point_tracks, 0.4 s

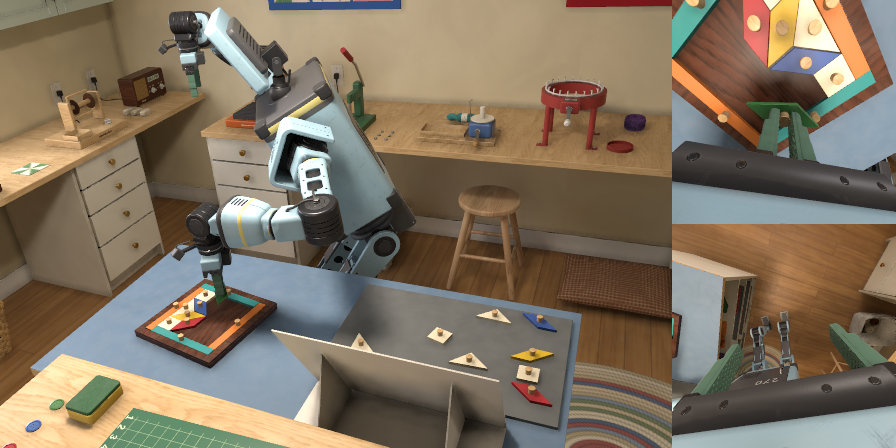R -461 -448 1983, 8 87 48, -11 -47 87, 110. L -308 171 1594, 9 87 49, -10 -48 87, 13. Base. Camera 971, -8 -87 -48
0: (187.9, 50.3, 1.925)
1: (193.3, 92.6, 1.926)
2: (196.9, 81.8, 2.040)
10: (210.3, 249.0, 1.536)
11: (219.4, 283.8, 1.608)
12: (218.5, 291.0, 1.579)
base: (0.000, 0.000, 0.000)

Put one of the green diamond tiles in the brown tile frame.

0: (188.1, 50.1, 1.925)
1: (193.5, 92.5, 1.926)
2: (197.0, 81.7, 2.040)
10: (201.4, 256.8, 1.560)
11: (210.5, 292.2, 1.627)
12: (209.1, 296.7, 1.609)
